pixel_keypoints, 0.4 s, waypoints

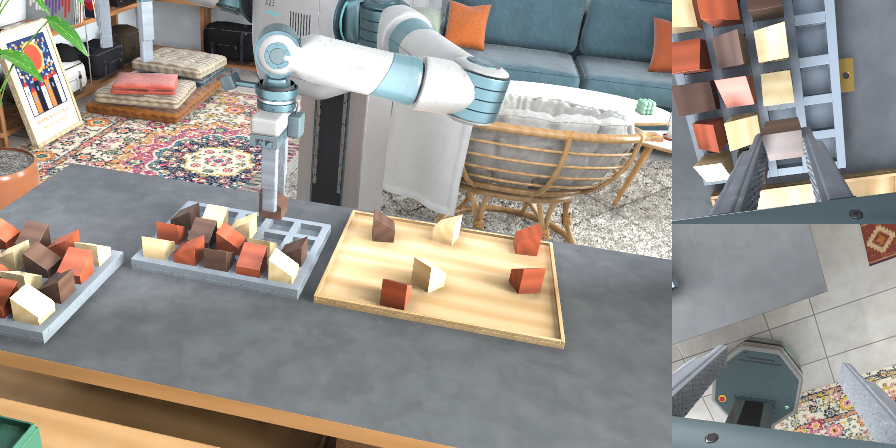R -432 -362 1391, -7 88 47, -77 -35 54, 128. L -109 -45 1176, -7 88 47, 21 -45 87, 39. Base. Camera 620, 7 -88 -47

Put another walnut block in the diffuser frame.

R286149500 L438394514440479509432497518 B500500500
